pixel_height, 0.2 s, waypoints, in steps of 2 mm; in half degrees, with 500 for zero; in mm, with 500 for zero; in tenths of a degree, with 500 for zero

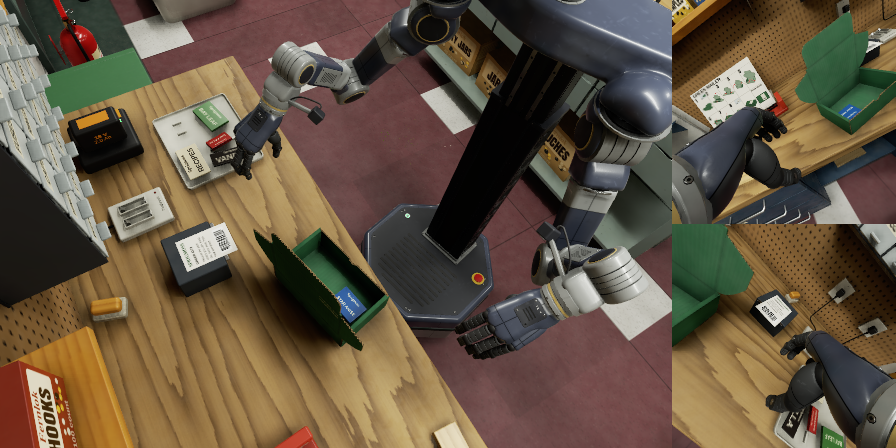R -126 879 622, -1 100 -1, -74 -2 -67, 69, tips 15 5 125, 23 88 126, 6 89 126, -10 40 66, -22 39 59. L 293 816 241, -23 97 7, 87 18 46, 60, tips 15 -9 124, 21 -84 125, 4 -84 125, -13 -85 121, -28 -87 109. Base. Camera 1899, 4 88 47, 100 -5 0

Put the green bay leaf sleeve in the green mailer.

R248146510500500500501t500500500i500500500m500500500r500500499l500500500 L477323541t500500500i500501500m500500500r500500500l500501500 B500500500
